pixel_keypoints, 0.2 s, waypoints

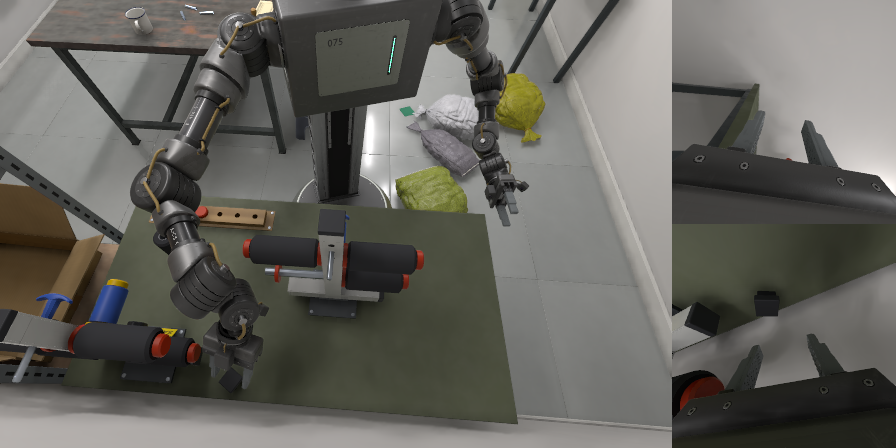R -229 331 692, -20 87 45, 95 29 -12, 62. L 515 -22 940, -5 82 -57, -9 -58 -81, 52. Base. Camera 884, 0 -45 -89

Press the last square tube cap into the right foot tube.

R401675541376713538405744527 L661442500 B500500500
